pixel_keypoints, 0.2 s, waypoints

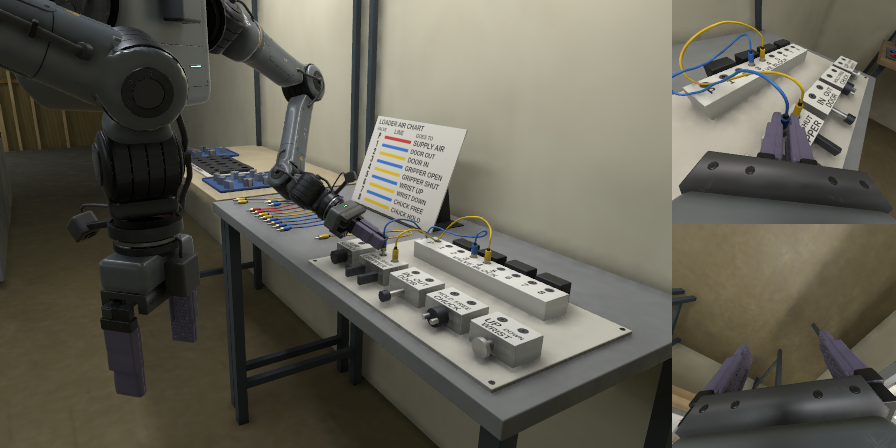R -188 139 545, -1 95 30, 23 -29 93, 94. L 97 37 1137, 79 54 -29, -49 26 -83, 11. Base. Camera 456, 1 -95 -30

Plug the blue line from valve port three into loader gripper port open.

R313535498 L499489503539534508543530500 B500500500
